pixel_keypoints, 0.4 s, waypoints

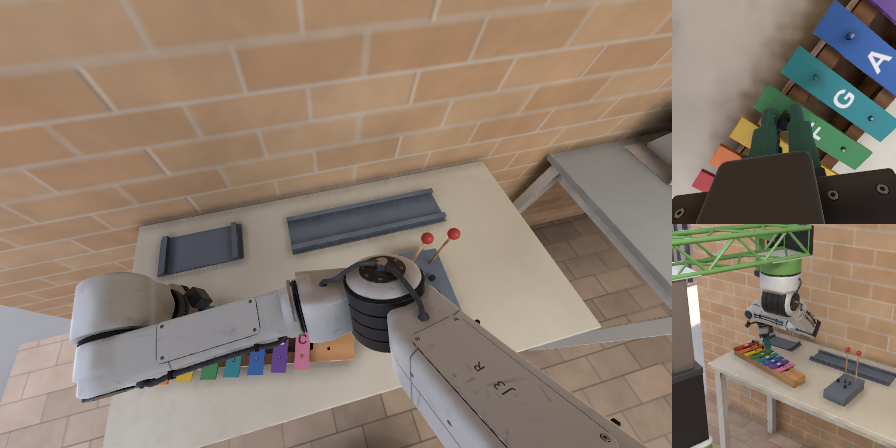R -254 193 529, 12 39 91, 71 61 -36, 13. Base. Camera 1422, 0 -51 -86

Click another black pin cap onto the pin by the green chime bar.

R338630501376631497380643505 B500499500
